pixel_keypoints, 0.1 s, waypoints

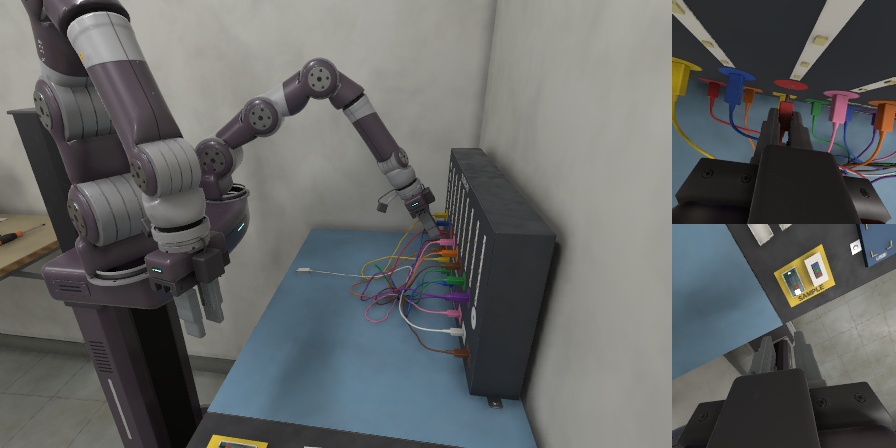R -189 139 529, 7 93 37, -46 36 -81, 26. L 267 17 1010, 54 81 25, -16 39 -90, 15. Base. Camera 562, -3 -92 -40

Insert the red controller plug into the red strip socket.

R349530498 L579454496599510504598506491 B500500500
